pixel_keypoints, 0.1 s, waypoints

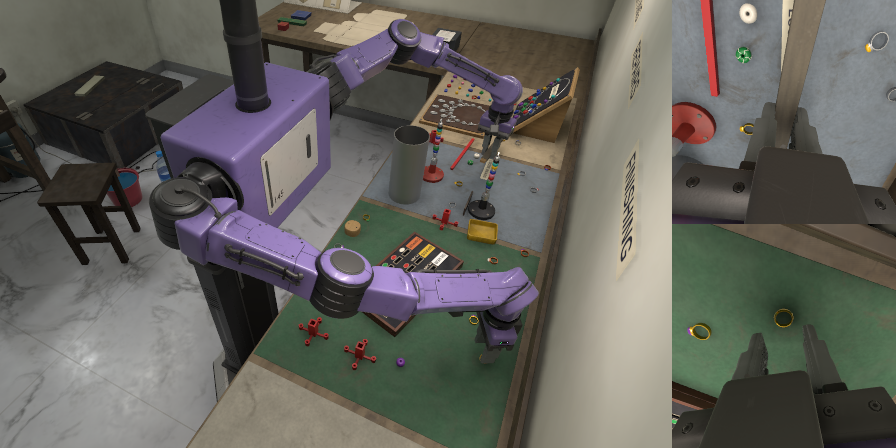R 326 272 973, 1 71 71, 3 71 -71, 38. L 485 -229 1408, 1 71 71, 82 40 -42, 19. Base. Camera 930, -1 -71 -70

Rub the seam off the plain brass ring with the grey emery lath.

R659640504643668503649704503 L661341501654393503648390498 B500500500
